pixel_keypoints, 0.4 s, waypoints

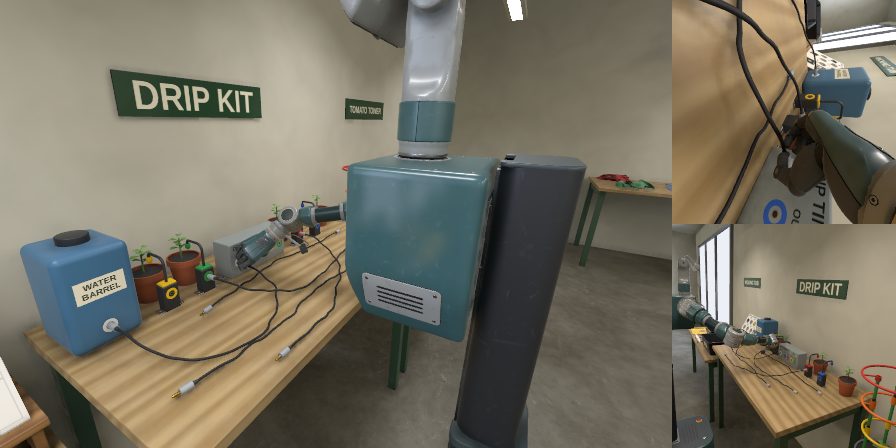R -301 142 1053, -61 60 52, -45 28 -85, 1, tips 18 35 106, 18 59 108, 6 43 75, -10 40 66, -21 39 60. Base. Camera 513, 2 -95 -31

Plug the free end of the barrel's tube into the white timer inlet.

R424530504409559500407561508t499501500i500500500m500501500r500500499l500500500 B500500500
